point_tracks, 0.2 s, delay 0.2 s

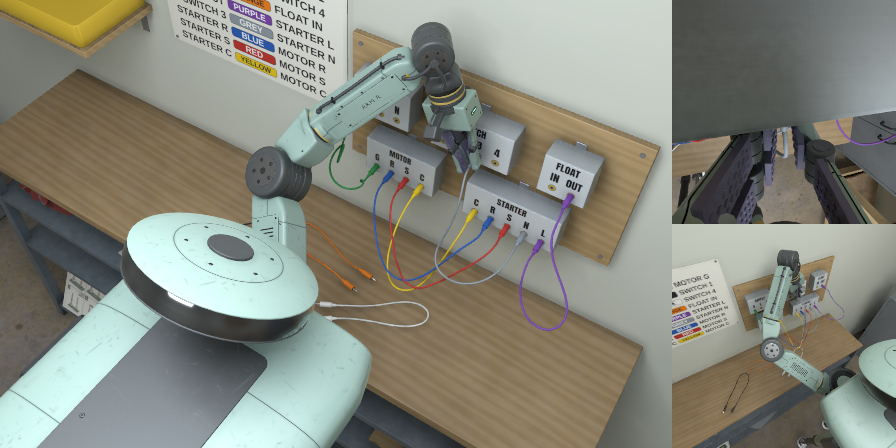R 246 -119 1397, 36 68 64, 77 17 -61, 11. Base. Camera 1410, -1 -64 -77
0: (451.4, 108.1, 1.320)
1: (460.9, 157.5, 1.407)
2: (475.6, 159.5, 1.388)
base: (0.000, 0.000, 0.000)

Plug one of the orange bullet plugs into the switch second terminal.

0: (451.8, 108.6, 1.320)
1: (457.7, 157.6, 1.411)
2: (479.5, 160.7, 1.383)
